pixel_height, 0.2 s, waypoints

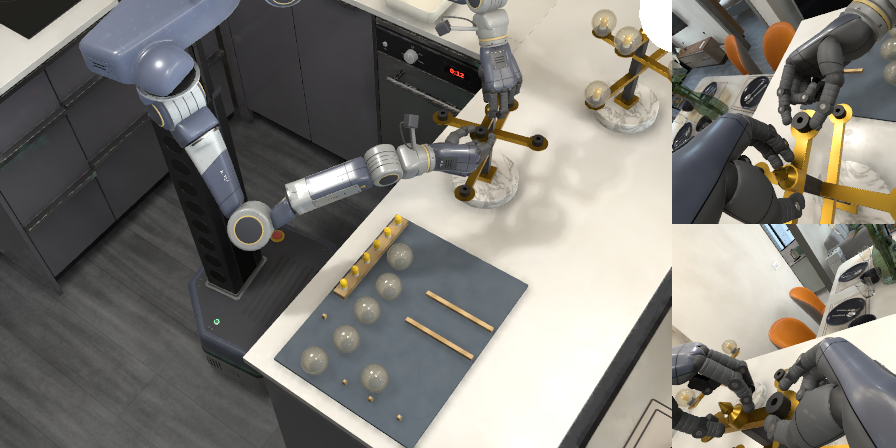R 204 1360 1226, 54 25 80, 83 0 -56, 17, tips 15 25 124, 15 69 125, 6 44 75, -10 41 66, -22 40 59. L 234 1352 1297, 0 100 1, -22 -1 98, 33, tips 15 -23 124, 24 -71 125, 6 -70 125, -10 -40 65, -22 -40 57. Base. Camera 1614, -6 80 59, 100 8 0

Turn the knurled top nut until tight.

R479132255500500500501t500499500i500500500m500500500r500500500l500500500 L489105262499452501501t500500500i500501500m500500500r500500501l500500502 B500500500
